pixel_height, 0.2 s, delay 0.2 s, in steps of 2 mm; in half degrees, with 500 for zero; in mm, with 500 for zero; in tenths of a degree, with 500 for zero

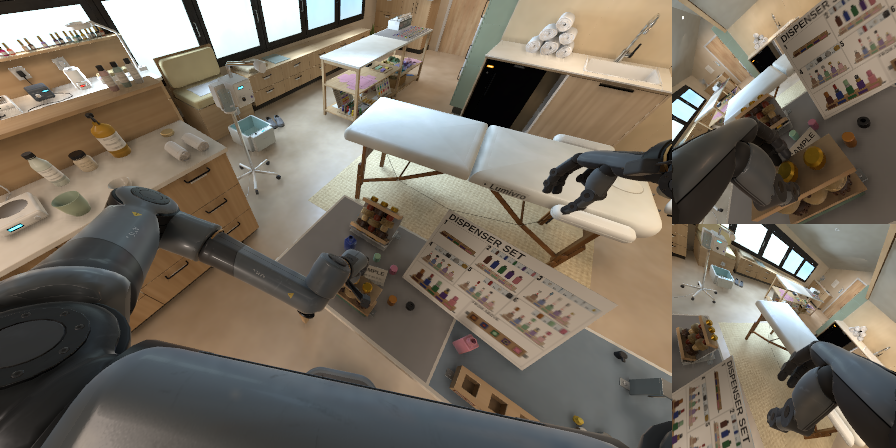R 464 332 323, 0 100 1, 8 -1 100, 40, tips 16 19 124, 26 75 124, 6 75 125, -13 40 67. L 58 623 278, 1 100 -1, -53 0 -85, 34, tips 17 -21 124, 26 -72 125, 6 -72 125, -13 -40 66. Base. Camera 1650, 0 79 61, 100 0 0

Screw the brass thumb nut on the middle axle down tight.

R560197658500500500501t500500500i500501500m500499499r500500500 L355276513501448500499t500499500i500501500m500501500r500500500 B500500500
